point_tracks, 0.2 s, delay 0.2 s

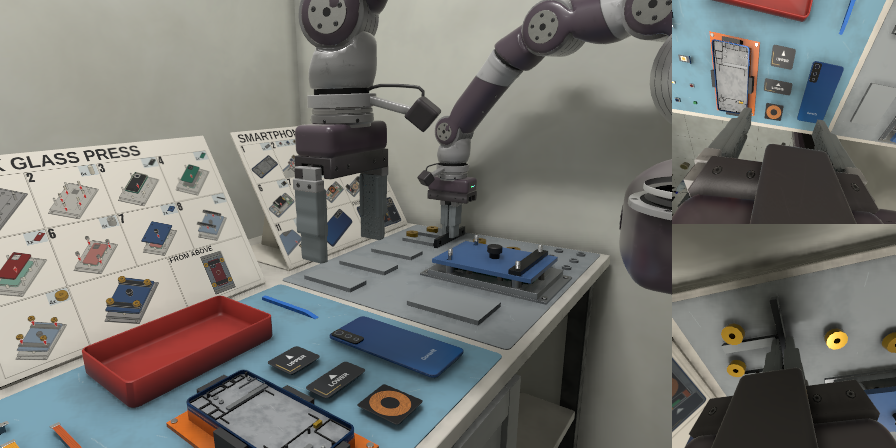R 258 16 1085, 3 97 26, 76 15 -64, 7. L 10 15 524, 3 97 26, 65 -22 73, 88. Base. Camera 322, -4 -97 -25
0: (451.4, 177.4, 1.054)
1: (444.1, 229.3, 1.093)
2: (454.9, 231.1, 1.076)
10: (341.5, 124.6, 0.493)
11: (373.9, 225.9, 0.563)
12: (310.2, 249.6, 0.484)
base: (0.000, 0.000, 0.000)

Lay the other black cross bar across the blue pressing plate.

0: (453.5, 175.3, 1.042)
1: (447.4, 228.0, 1.079)
2: (455.6, 229.5, 1.066)
10: (341.3, 124.6, 0.493)
11: (373.7, 225.9, 0.563)
12: (310.1, 249.7, 0.485)
